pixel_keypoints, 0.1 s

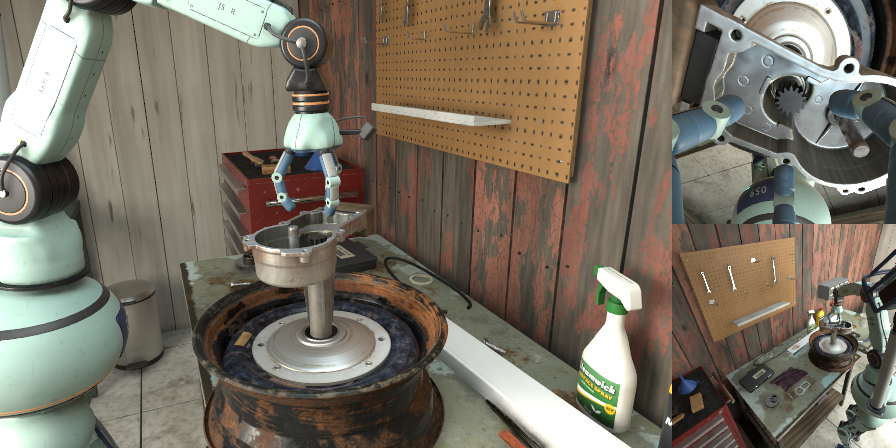R -33 -37 850, 4 95 29, -53 27 -80, 70, tips 0 -40 146, 40 22 147, -38 22 146. Base. Camera 610, -3 -95 -30

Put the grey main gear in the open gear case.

R468336540480432539461448538t500500500i497499500m502499500 B500500500
